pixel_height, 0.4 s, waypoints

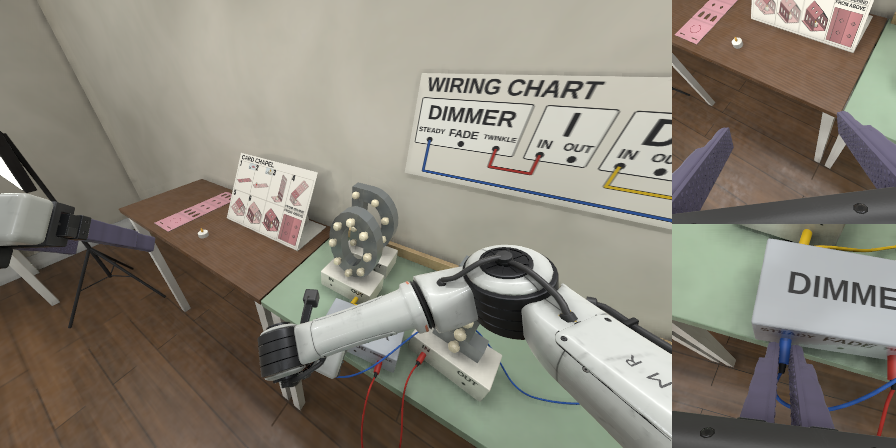R -18 553 301, 22 85 49, 91 0 -42, 12. L -367 240 295, -4 74 67, 100 0 5, 111. Base. Head 2 34. Camera 589, 0 56 83, 100 0 0

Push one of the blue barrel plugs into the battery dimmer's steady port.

R327346036501500499519 L106244349 B500500500
